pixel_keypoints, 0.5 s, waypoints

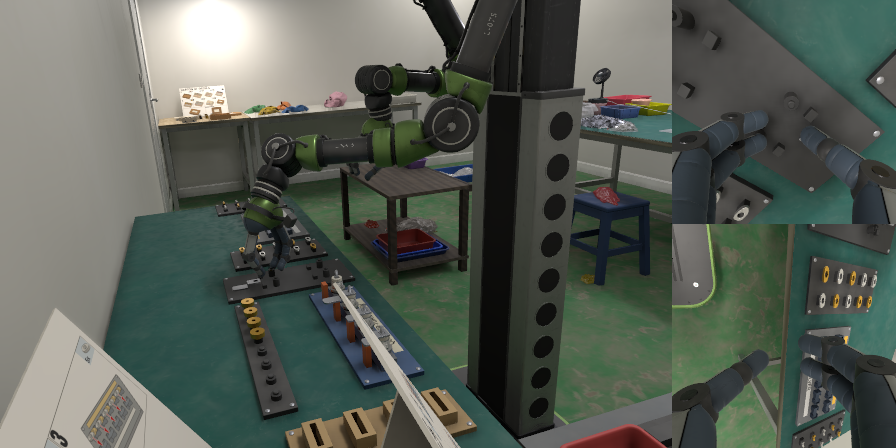R 69 -137 1321, -37 93 8, -81 -28 -52, 26, tips 0 -22 145, 12 21 147, -12 21 147. L -142 90 1067, 6 94 33, -65 29 -71, 28, tips 0 23 145, 12 -22 146, -12 -22 147. Base. Camera 450, -6 -95 -31

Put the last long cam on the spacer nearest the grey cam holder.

R542357500531424499519418502i500500500m500500500 L415484489419572483425556499t500500500i500499500m500499500 B500500500
